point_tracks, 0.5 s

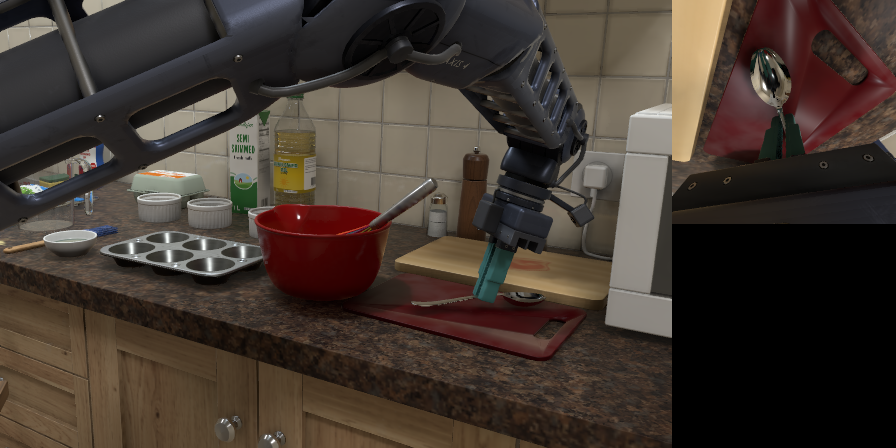R 198 88 867, -30 94 16, 21 23 -95, 6. Camera 311, 2 -97 -23
0: (516.2, 204.0, 0.848)
1: (480.5, 286.5, 0.880)
2: (489.1, 293.0, 0.855)

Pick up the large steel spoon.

0: (520.9, 205.2, 0.837)
1: (489.9, 292.7, 0.857)
2: (505.5, 298.6, 0.836)
